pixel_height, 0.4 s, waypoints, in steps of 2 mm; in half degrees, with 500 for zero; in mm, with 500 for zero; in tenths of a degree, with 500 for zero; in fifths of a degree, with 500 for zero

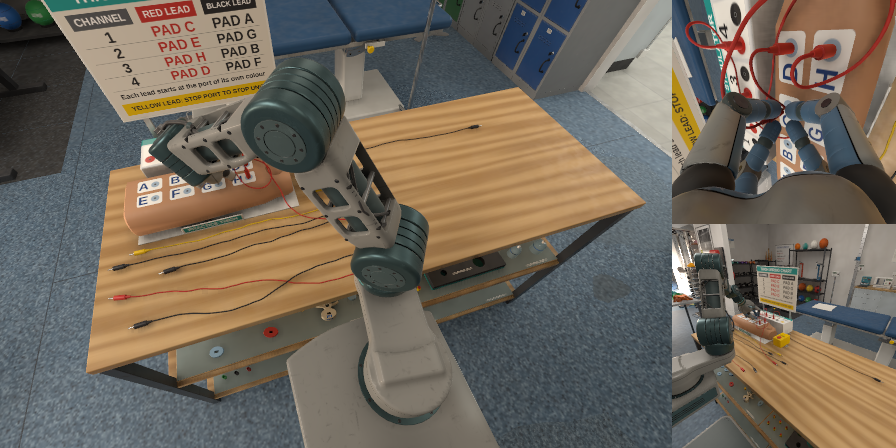R -309 572 566, -19 78 60, -50 45 -74, 15, tips 0 -18 157, 15 0 155, 0 16 155, -18 0 157. Base. Head -18 56. Camera 1526, 0 83 56, 100 0 0

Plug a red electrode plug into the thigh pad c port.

R213166475500500500498t500501500i500500500m500500500r503500499 B500500500 E501500
